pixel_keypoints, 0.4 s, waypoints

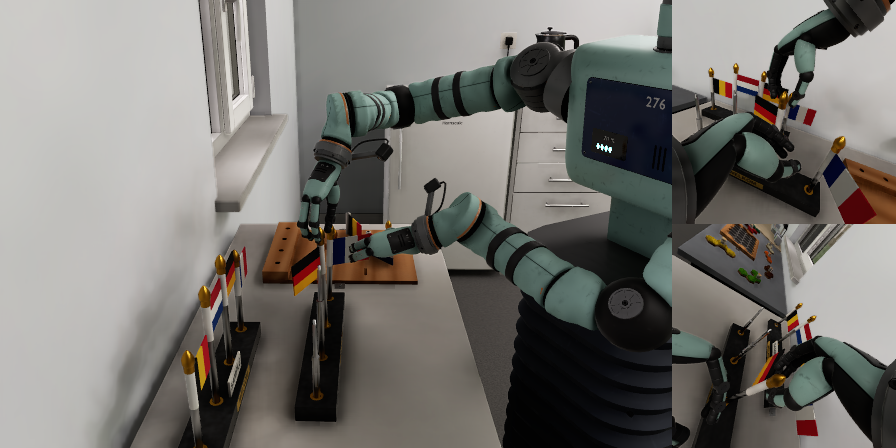R -25 12 973, 1 91 40, -57 34 -75, 25, tips 12 21 104, 20 59 106, 5 58 105. L 45 46 1024, -48 23 84, 82 -23 53, 13, tips 13 -27 104, 18 -52 106, 4 -52 105. Base. Camera 589, -1 -92 -38

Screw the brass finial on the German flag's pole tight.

R482406501481502500486516498t500500500i500499500m500501500 L563516500532534501516542499t500500500i500500500m500500500 B500500500
